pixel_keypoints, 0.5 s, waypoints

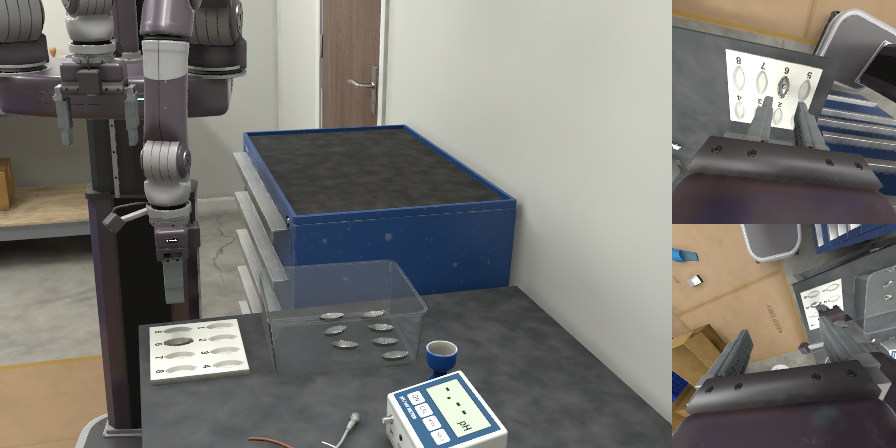R -385 -142 1244, -2 94 35, 100 -1 8, 94. L -268 110 1259, -2 94 35, -24 -34 91, 32. Camera 658, 1 -94 -35

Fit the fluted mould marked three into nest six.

done
